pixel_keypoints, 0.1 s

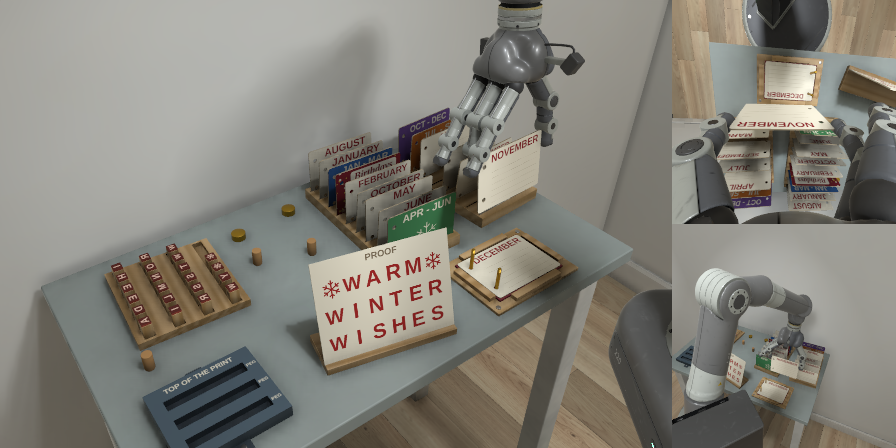R 263 -118 978, 6 89 45, -82 30 -49, 133, tips 0 -80 176, 30 113 167, 0 76 179, -30 113 167. Base. Camera 692, -2 -80 -60

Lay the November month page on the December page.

R687294469715398462650434469t500502500i500501500m500497500r500501500 B500500500
